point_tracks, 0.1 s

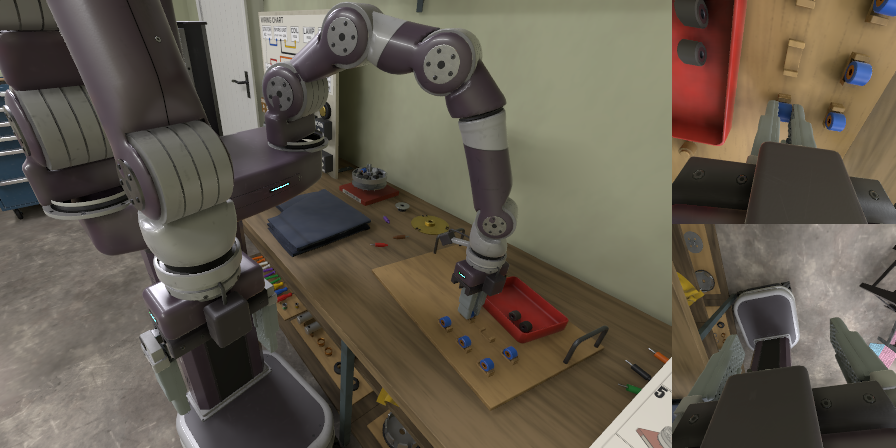R -119 152 366, -1 86 51, -72 35 -60, 94. L 281 179 712, -1 86 52, -91 21 -36, 14. Base. Camera 555, 1 -86 -51
0: (204.1, 277.8, 0.304)
1: (269.1, 334.5, 0.400)
2: (172.4, 398.7, 0.332)
10: (481.9, 262.5, 0.650)
11: (462.2, 310.2, 0.706)
12: (474.5, 305.5, 0.718)
base: (0.000, 0.000, 0.000)

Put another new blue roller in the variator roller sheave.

0: (203.8, 277.9, 0.304)
1: (269.0, 334.6, 0.400)
2: (172.2, 398.9, 0.332)
10: (485.1, 253.1, 0.637)
11: (467.3, 301.5, 0.696)
12: (474.5, 298.6, 0.703)
